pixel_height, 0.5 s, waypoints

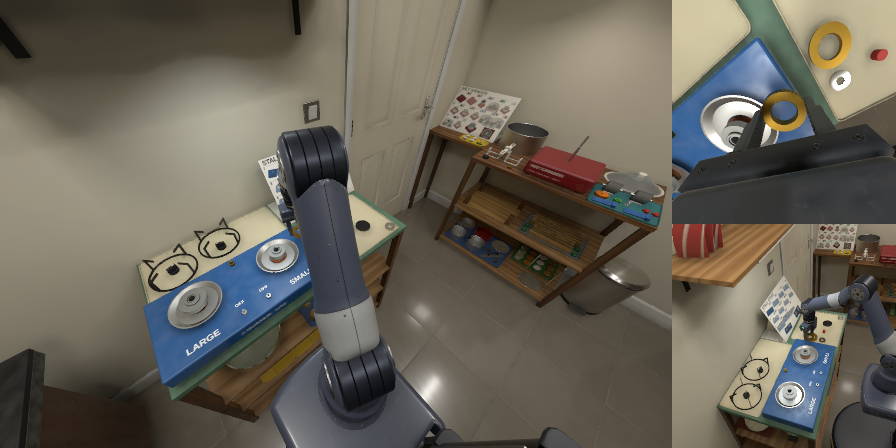R -131 595 566, 1 100 1, 92 -1 39, 58. Base. Camera 729, 0 71 71, 100 0 0

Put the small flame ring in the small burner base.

R275243137500475500490 B500500500
